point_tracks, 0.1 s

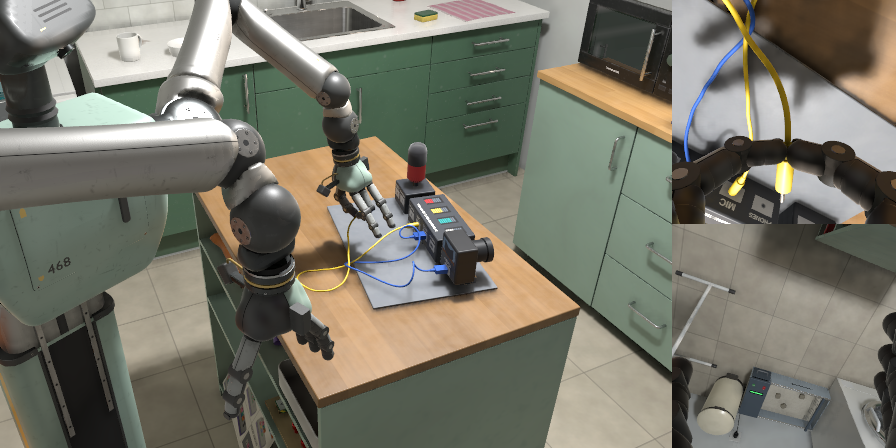R -77 189 851, 0 84 54, 65 -41 63, 126, tips 0 -75 145, 23 74 147, 0 74 147, -23 74 147. L 50 -16 1523, 18 83 53, -66 -30 69, 0, tips 0 11 129, 23 -86 141, 0 -6 131, -23 -84 142. Base. Camera 900, 0 -84 -54
0: (270.1, 297.9, 0.786)
1: (232.1, 404.4, 0.805)
2: (313.7, 341.2, 0.898)
3: (0.000, -0.075, 0.145)
4: (0.023, 0.074, 0.147)
5: (0.000, 0.074, 0.147)
6: (-0.023, 0.074, 0.147)
10: (348.3, 170.4, 1.459)
11: (354.1, 214.8, 1.529)
12: (360.0, 217.4, 1.516)
13: (0.000, 0.011, 0.129)
14: (0.023, -0.086, 0.141)
15: (0.000, -0.006, 0.131)
16: (-0.023, -0.084, 0.142)
base: (0.000, 0.000, 0.000)

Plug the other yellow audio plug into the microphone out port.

0: (269.7, 297.6, 0.787)
1: (232.0, 404.1, 0.805)
2: (313.6, 340.9, 0.898)
10: (343.9, 161.5, 1.503)
11: (350.1, 206.9, 1.567)
12: (355.2, 209.4, 1.552)
13: (0.000, 0.005, 0.126)
14: (0.023, -0.082, 0.143)
15: (0.000, 0.004, 0.125)
16: (-0.023, -0.079, 0.144)
